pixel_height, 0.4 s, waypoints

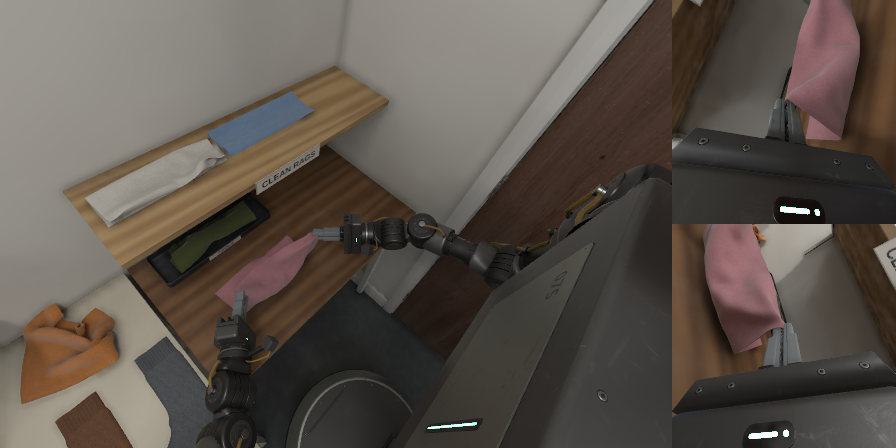R 45 741 471, -99 15 1, -14 -95 27, 2. L -130 747 282, -9 15 99, 28 95 -12, 2. Camera 868, 11 82 56, 99 -13 0

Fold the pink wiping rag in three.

R326249094494500494498 L253313091494500493498
